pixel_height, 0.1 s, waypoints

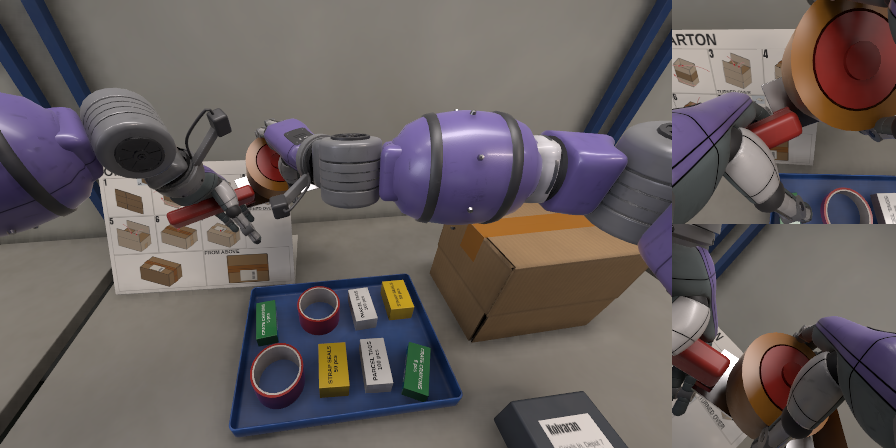R -100 206 439, -28 75 61, -47 -66 59, 96, tips 16 -11 123, 22 114 119, 5 108 125, -12 101 122. L -152 282 367, 48 87 -2, 42 -26 -87, 79, tips 15 1 125, 21 -94 125, 4 -92 125, -12 -92 122. Base. Head -8 37. Camera 513, 0 60 80, 100 0 0

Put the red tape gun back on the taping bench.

R279167309500501501496t500530502i498465508m500474501r501495501 L249226230500500499501t500500500i500500500m500499500r500498500 B500500500
